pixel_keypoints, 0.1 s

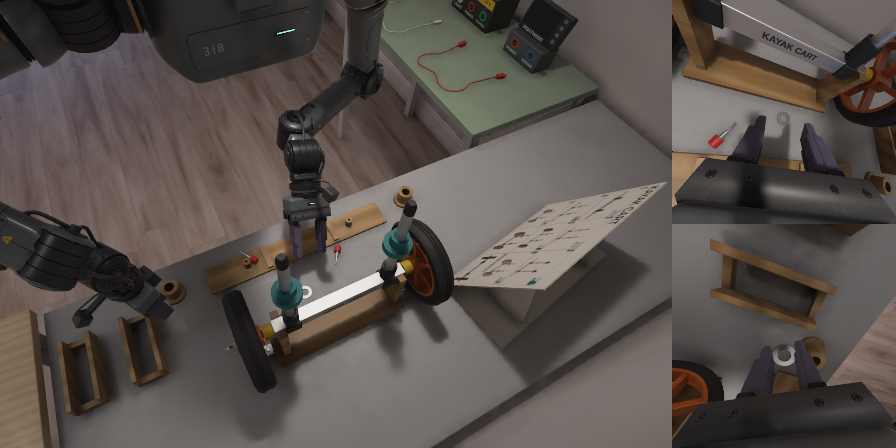R -371 175 824, 8 50 86, -83 -45 34, 31. L -60 57 889, 6 97 22, -87 16 -47, 50. Base. Camera 885, 4 -54 -84

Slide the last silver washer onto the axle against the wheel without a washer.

R289606487332634495326627484 L462465498453546508482537498 B500500500
